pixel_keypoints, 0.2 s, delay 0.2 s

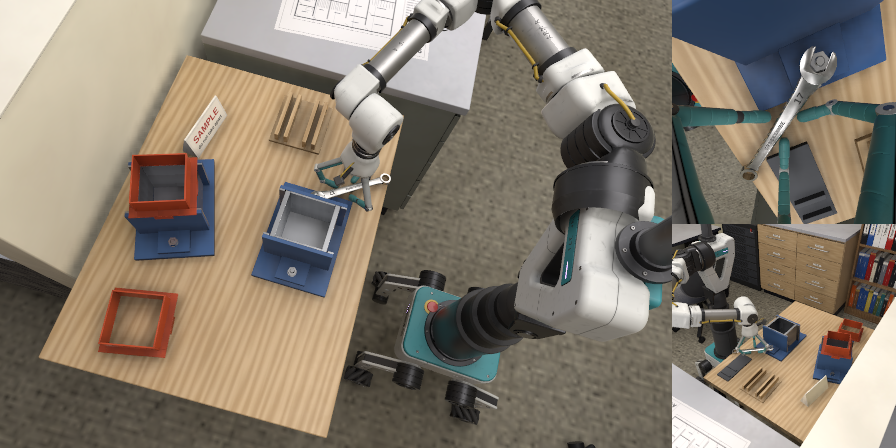R 22 -76 1100, -19 39 90, -38 -88 30, 39, tips 0 -26 167, 23 13 168, -22 13 167. Base. Camera 987, 10 -35 -93

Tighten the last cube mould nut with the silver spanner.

R519416501511465502504441499t500508500i493496500m507496500 B500500500
